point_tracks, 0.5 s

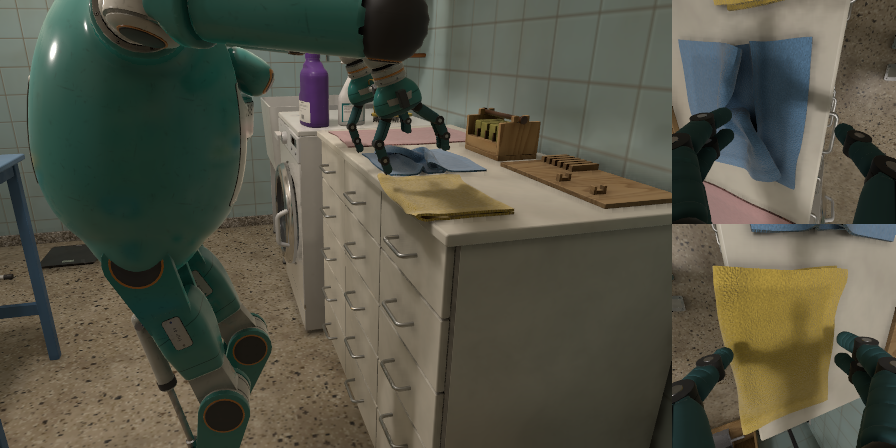R 152 -136 960, 35 85 39, 91 -41 7, 102, tips 0 -60 146, 12 59 147, -12 59 147. L 108 -205 1152, 34 86 39, -92 40 -7, 101, tips 0 60 146, 12 -58 147, -12 -58 147. Base. Camera 1133, -1 -94 -34
0: (394.6, 94.3, 0.914)
1: (385.2, 165.7, 0.956)
2: (441.6, 140.8, 0.964)
3: (0.000, -0.060, 0.146)
4: (0.012, 0.059, 0.147)
5: (-0.012, 0.059, 0.147)
10: (365.0, 85.3, 1.105)
11: (357.7, 145.0, 1.147)
12: (404.9, 125.1, 1.156)
13: (0.000, 0.060, 0.146)
14: (0.012, -0.058, 0.147)
15: (-0.012, -0.058, 0.147)
base: (0.000, 0.000, 0.000)

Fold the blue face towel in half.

0: (395.0, 94.5, 0.913)
1: (385.5, 165.9, 0.955)
2: (442.0, 141.0, 0.963)
10: (365.3, 85.4, 1.105)
11: (357.8, 145.2, 1.147)
12: (405.3, 125.1, 1.155)
14: (0.012, -0.059, 0.147)
15: (-0.012, -0.059, 0.147)
base: (-0.010, 0.081, 0.002)
